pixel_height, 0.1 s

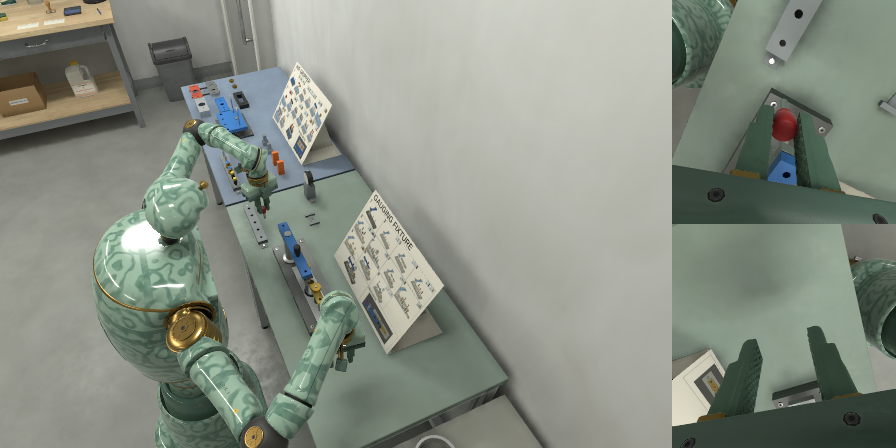R -6 1041 553, 0 100 0, -96 0 -27, 38. L -264 1069 1129, 0 100 0, 76 0 65, 18. Base. Camera 1252, -1 71 70, 100 2 0

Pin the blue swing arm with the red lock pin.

R340359211500500500500 L272208202500500500482 B500500500
